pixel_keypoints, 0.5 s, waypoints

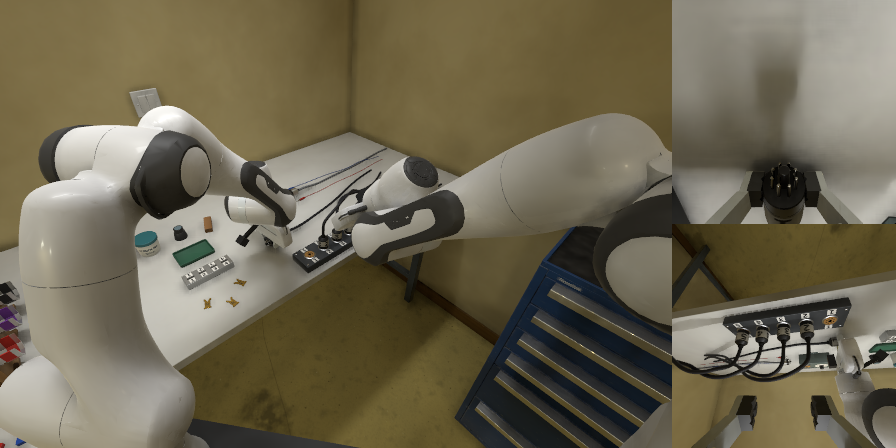R 68 -15 818, -30 28 91, -88 29 -38, 45. L -214 56 1024, 4 77 64, -74 -41 54, 31. Camera 1528, 0 -79 -61

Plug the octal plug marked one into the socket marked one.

R545466500 L423463458432505459436509474
